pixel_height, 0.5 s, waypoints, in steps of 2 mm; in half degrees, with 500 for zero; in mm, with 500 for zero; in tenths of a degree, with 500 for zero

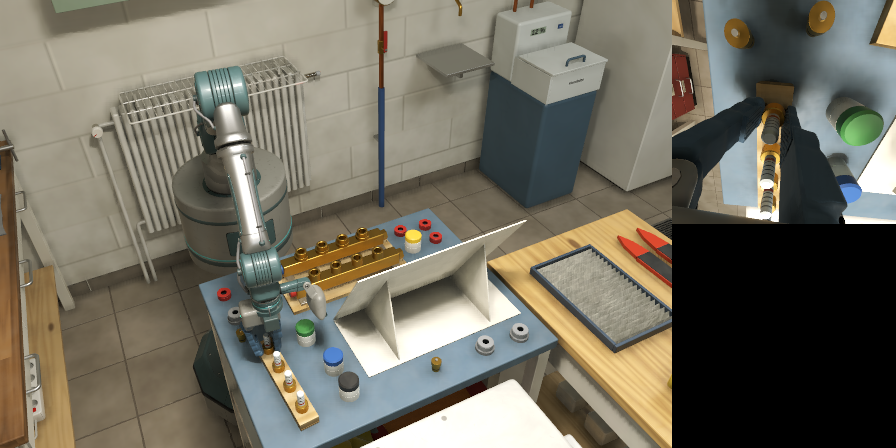R -197 1079 905, -1 100 0, 96 1 29, 25. Base. Camera 1973, -3 63 78, 100 5 0

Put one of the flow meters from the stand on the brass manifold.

R275328470500462500489 B500500500
